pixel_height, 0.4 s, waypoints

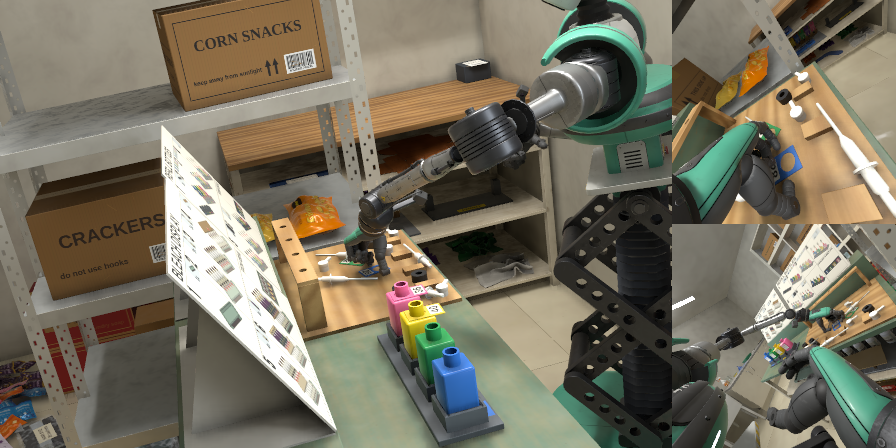R 344 524 1707, 28 1 -96, -96 1 -28, 51, tips 15 14 124, 24 80 126, 6 80 125, -10 40 66, -21 39 60. L -34 703 1580, -1 100 -1, 40 0 -91, 30, tips 16 -16 107, 16 -78 107, 6 -44 74, -9 -40 66, -22 -39 59. Base. Camera 707, -6 34 94, 99 17 0

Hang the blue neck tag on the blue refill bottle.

R528148183501500500499t500500500i500500500m499499500r500500500l500500500 L376271003500500499492t501494499i500505500m500500501r500500501l500500500 B500500500
